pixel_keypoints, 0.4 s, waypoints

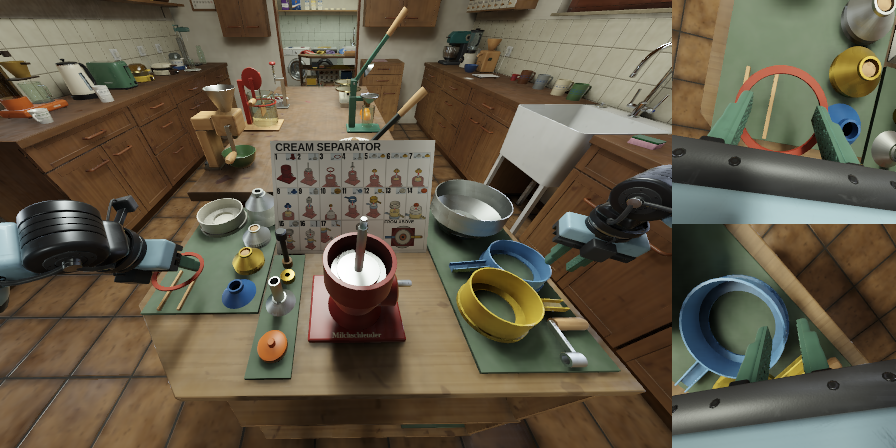R 502 84 499, 10 63 77, 86 33 -38, 28. L -338 89 475, -1 35 94, 100 -1 1, 64. Base. Head 0 42. Camera 1287, 0 -74 -67

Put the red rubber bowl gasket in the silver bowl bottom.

R767506501 L315504359387535394340535394 B500500500
